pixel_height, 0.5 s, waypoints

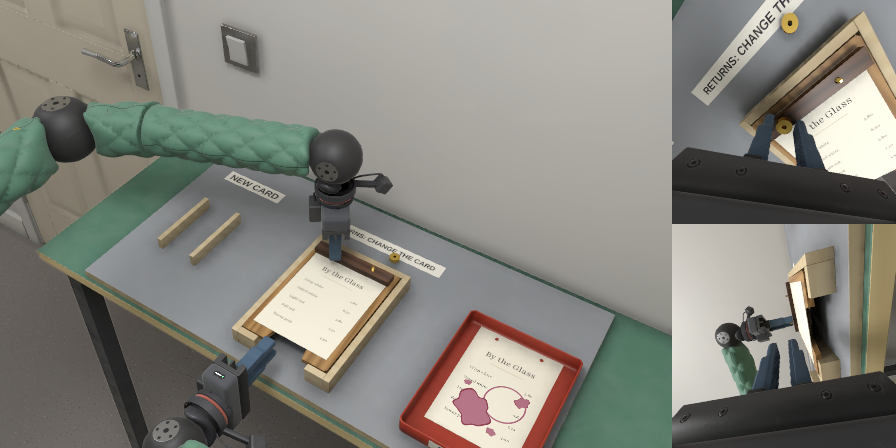R -105 933 683, 54 4 84, -2 100 -3, 13. L 1 950 924, 0 100 0, 3 0 -100, 27. Base. Camera 1026, 0 69 72, 100 0 0

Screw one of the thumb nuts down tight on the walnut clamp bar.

R265349093 L334246076500400500500 B500500500
